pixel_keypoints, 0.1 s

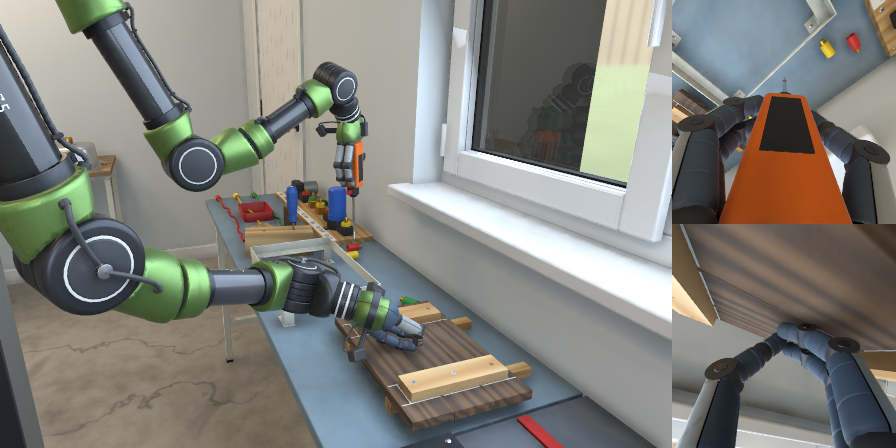R 135 203 838, 68 52 52, -67 17 72, 0, tips 0 -6 144, 12 2 144, -12 5 146. L 39 -110 1149, 5 95 32, 43 -31 85, 35, tips 0 27 144, 12 -26 146, -12 -26 146. Base. Camera 511, 0 -95 -31

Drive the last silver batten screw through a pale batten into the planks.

R532630500580673500571673500t500501499i500504502m500499500 L530361441536439435527444446t500465484i500528490m500527490 B500500500
